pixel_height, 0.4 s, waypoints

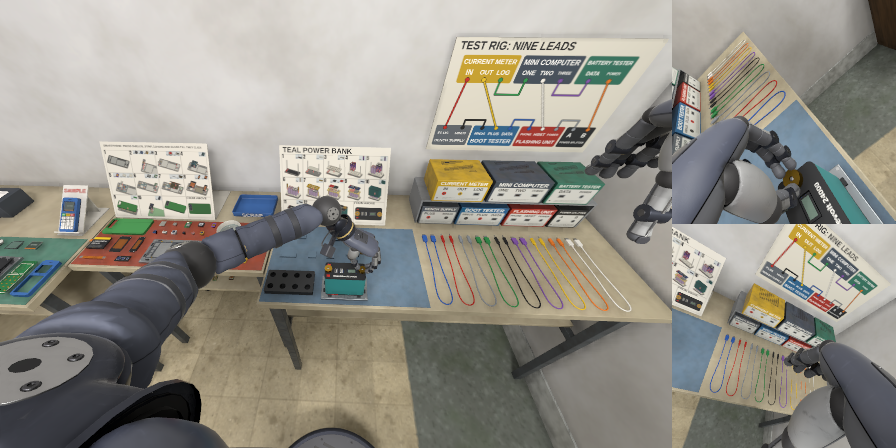R 316 180 223, 0 100 0, 34 0 94, 96, tips 15 -12 123, 21 106 124, 4 106 125, -13 107 122, -28 104 102. L 77 616 430, -1 100 1, -99 -1 14, 13, tips 15 -34 123, 23 -62 125, 6 -60 124, -10 -41 60, -22 -40 55. Base. Camera 740, 0 71 70, 100 0 0

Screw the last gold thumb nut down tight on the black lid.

R618194560500500500500 L362267122499599500487t499497499i500503499m500502499r500500500l501500500 B500500500
